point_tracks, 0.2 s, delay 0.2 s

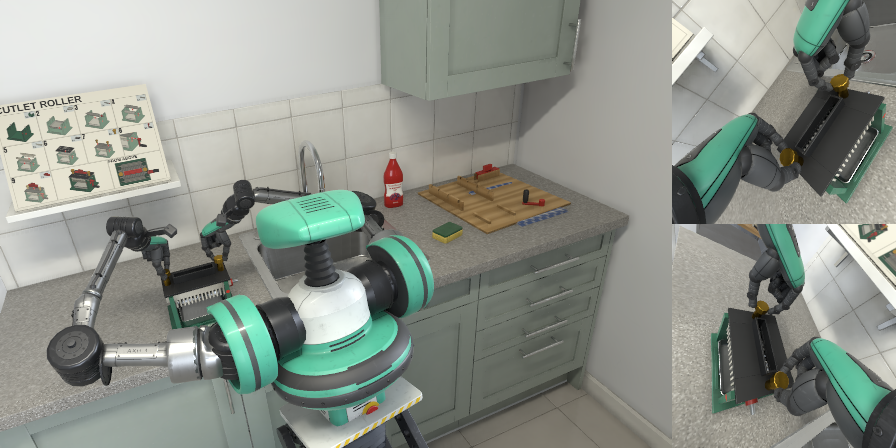R -334 94 1416, 7 88 46, -96 -7 28, 9, tips 11 31 123, 16 65 124, 7 45 62, -10 43 56, -22 42 51. L -474 131 1368, 7 89 46, -3 46 -89, 13, tips 22 -28 124, 15 -67 125, 7 -45 63, -10 -43 56, -22 -42 51. Base. Camera 1805, -7 -88 -47
0: (210.1, 218.7, 1.361)
1: (222.4, 256.5, 1.412)
2: (213.5, 255.6, 1.420)
3: (0.011, 0.031, 0.123)
4: (0.016, 0.065, 0.124)
5: (0.007, 0.045, 0.062)
6: (-0.010, 0.043, 0.056)
7: (-0.022, 0.042, 0.051)
10: (152.7, 232.2, 1.313)
11: (160.9, 273.8, 1.354)
12: (164.9, 267.2, 1.383)
13: (0.022, -0.028, 0.124)
14: (0.015, -0.067, 0.125)
15: (0.007, -0.045, 0.063)
16: (-0.010, -0.043, 0.056)
17: (-0.022, -0.042, 0.051)
base: (0.000, 0.000, 0.000)

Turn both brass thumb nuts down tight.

0: (209.7, 219.1, 1.361)
1: (220.4, 257.1, 1.413)
2: (215.0, 255.7, 1.422)
3: (0.028, 0.076, 0.096)
4: (0.024, 0.022, 0.100)
7: (-0.021, 0.041, 0.051)
10: (152.4, 232.2, 1.314)
11: (159.9, 274.9, 1.349)
12: (165.3, 266.2, 1.388)
13: (0.015, -0.019, 0.124)
14: (0.015, -0.073, 0.125)
15: (0.006, -0.042, 0.070)
16: (-0.010, -0.041, 0.060)
17: (-0.022, -0.040, 0.056)
